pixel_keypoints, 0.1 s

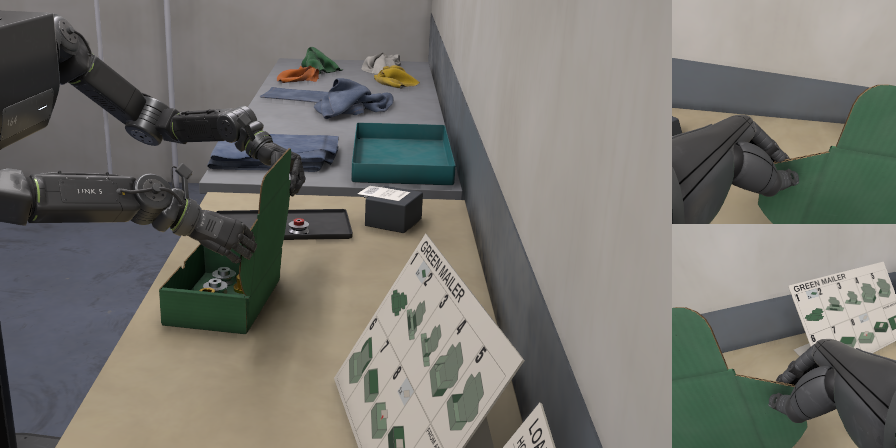R -158 33 1548, 41 37 83, 84 20 -50, 0, tips 13 32 104, 18 42 105, 4 44 105, -10 46 103, -24 40 92. L -98 -78 1837, 13 87 -47, -98 5 -18, 0, tips 12 -32 105, 15 -42 105, 3 -44 105, -10 -46 102, -24 -47 92. Base. Camera 787, 2 -93 -36

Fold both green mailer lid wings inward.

R372487502403523502414528500t502515493i499491496m500495497r500497499l501499500 L437375498443445499452443500t503480492i501511496m500502499r500502499l501501500 B500500500
